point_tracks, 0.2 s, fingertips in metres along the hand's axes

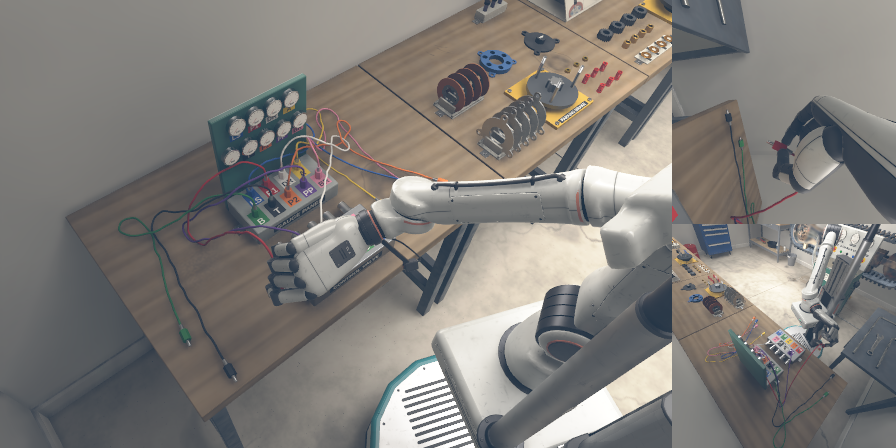R -112 99 968, -76 16 63, -46 55 -69, 0, tips 24 52 155, 26 82 157, 9 64 90, -14 61 80, -31 59 73. Base. Camera 1059, 5 -57 -82
0: (322.6, 269.4, 0.892)
1: (277.7, 272.8, 0.975)
2: (271.9, 279.4, 0.961)
3 thumb: (0.024, 0.052, 0.155)
4 index: (0.026, 0.082, 0.157)
5 middle: (0.009, 0.064, 0.090)
6 ring: (-0.014, 0.061, 0.080)
7 little: (-0.031, 0.059, 0.073)
base: (0.000, 0.000, 0.000)

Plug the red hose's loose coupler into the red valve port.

0: (345.7, 259.0, 0.940)
1: (294.1, 258.1, 1.009)
2: (289.9, 265.7, 0.995)
3 thumb: (0.028, 0.076, 0.141)
4 index: (0.031, 0.059, 0.143)
7 little: (-0.031, 0.060, 0.072)
